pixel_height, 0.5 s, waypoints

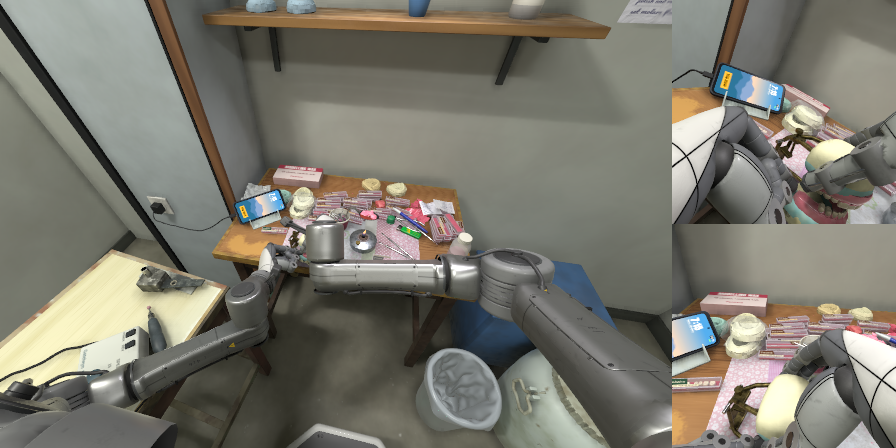R -76 561 495, -44 87 23, 45 -1 89, 61, tips 12 13 134, 24 90 135, 6 90 135, -12 83 131. L -109 600 477, 68 50 54, 59 6 -80, 0, tips 22 -47 87, 19 -49 134, 7 -47 81, -10 -44 71. Camera 633, 0 71 70, 100 0 0

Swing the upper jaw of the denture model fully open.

R306234087498500499485t503537492i499477496m500488498r500498500 L299257011497500501500t500500500i497495501m500500500r500501500
